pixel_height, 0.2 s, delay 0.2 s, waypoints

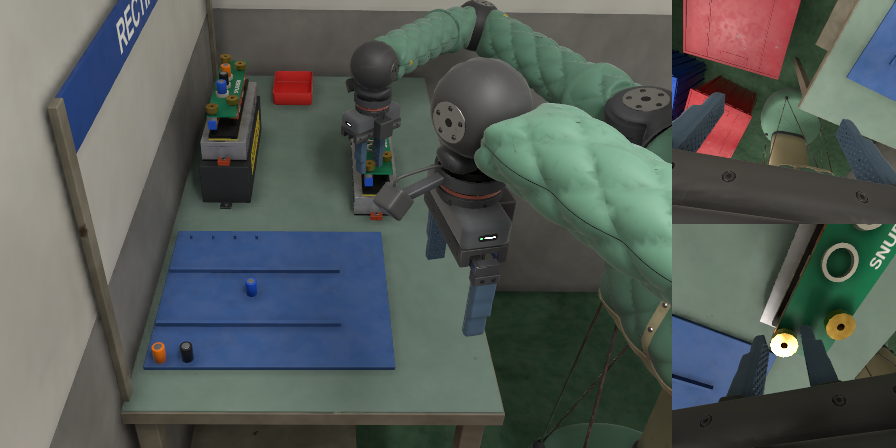R 79 760 1191, 0 100 0, 79 0 62, 32. L 134 507 560, 0 100 0, -21 0 98, 110. Base. Camera 876, 1 61 79, 100 -2 0

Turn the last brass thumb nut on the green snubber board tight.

R368162116500454500500 L453283369500500500500 B500500500
